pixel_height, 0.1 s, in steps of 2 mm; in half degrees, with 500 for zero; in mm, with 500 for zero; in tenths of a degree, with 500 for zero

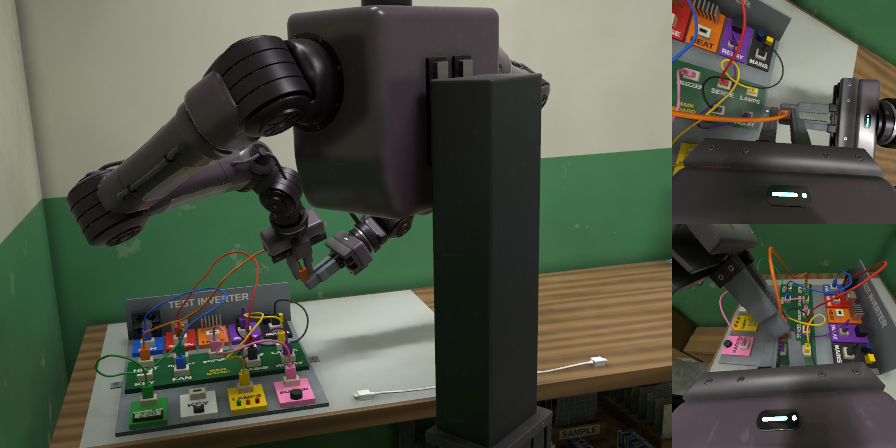R -71 435 1377, -81 50 -30, -35 0 94, 11. L -84 407 1367, 9 84 53, 89 -31 33, 17. Base. Camera 1442, -1 23 97, 100 5 0

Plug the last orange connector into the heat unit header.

R309280504500500500519 L301268518500500500483
